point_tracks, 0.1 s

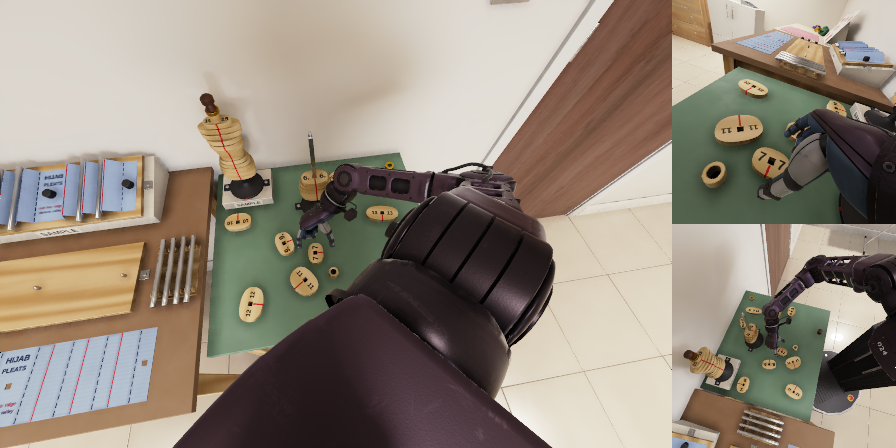R -53 53 698, 6 80 59, -100 6 1, 48, tips 12 -2 105, 13 81 106, 5 36 62, -8 34 56, -18 33 50. Base. Head -49 61. Camera 680, 0 -49 -87
0: (309.2, 204.2, 0.627)
1: (327.7, 242.7, 0.698)
2: (301.3, 244.4, 0.698)
3: (0.012, -0.002, 0.105)
4: (0.013, 0.081, 0.106)
5: (0.005, 0.036, 0.062)
6: (-0.008, 0.034, 0.056)
7: (-0.018, 0.033, 0.050)
base: (0.000, 0.000, 0.000)
head: (-0.858, 1.058)

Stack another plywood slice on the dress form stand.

0: (307.3, 208.4, 0.634)
1: (327.1, 244.6, 0.708)
2: (301.2, 249.6, 0.701)
3: (0.012, -0.003, 0.105)
5: (0.005, 0.037, 0.062)
6: (-0.009, 0.034, 0.055)
7: (-0.018, 0.033, 0.049)
head: (-0.857, 1.058)
